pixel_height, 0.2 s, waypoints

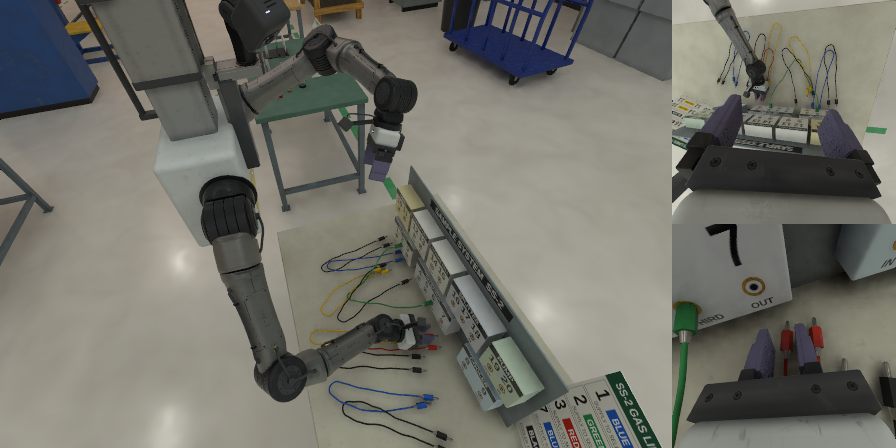R 222 1006 420, 88 47 9, 10 0 -99, 28. L 63 509 640, -27 92 -29, -8 28 96, 94. Base. Camera 1033, -5 74 67, 100 6 0

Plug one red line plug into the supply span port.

R425333025 L373167524 B500500500
